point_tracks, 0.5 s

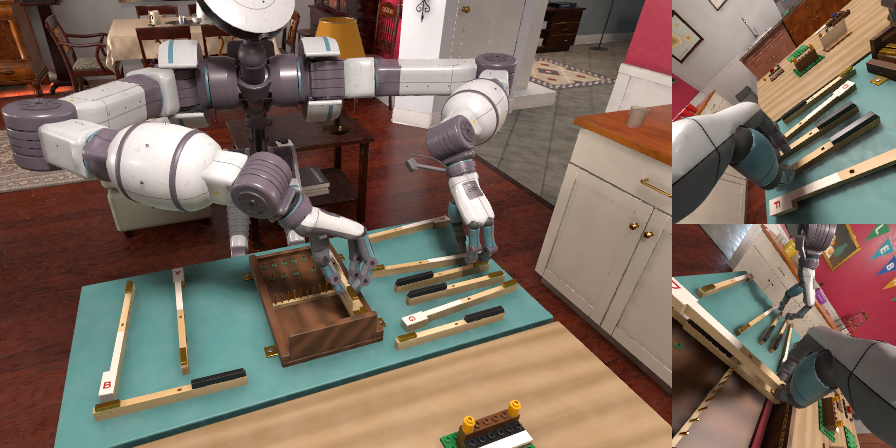R 20 109 845, 18 94 30, 93 -26 27, 7, tips 21 43 154, 29 71 156, 5 70 154. L 292 60 998, 9 85 52, -35 -46 81, 21, tips 21 -37 154, 30 -78 155, 6 -79 155. Base. Camera 651, 1 -84 -54
0: (334.1, 221.1, 0.810)
1: (339.0, 283.0, 0.842)
2: (352.2, 278.8, 0.849)
3: (0.021, 0.043, 0.154)
4: (0.029, 0.071, 0.156)
5: (0.005, 0.070, 0.154)
10: (470.0, 203.0, 0.935)
11: (461.1, 245.4, 1.014)
12: (471.9, 254.8, 0.981)
13: (0.021, -0.037, 0.154)
14: (0.030, -0.078, 0.155)
15: (0.006, -0.079, 0.155)
base: (0.000, 0.000, 0.000)

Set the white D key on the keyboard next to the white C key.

0: (334.1, 221.2, 0.809)
1: (340.8, 282.6, 0.842)
2: (350.5, 279.4, 0.848)
3: (0.022, 0.065, 0.147)
4: (0.030, 0.061, 0.152)
5: (0.006, 0.061, 0.149)
10: (469.8, 204.2, 0.936)
11: (461.0, 246.3, 1.016)
12: (471.9, 255.8, 0.983)
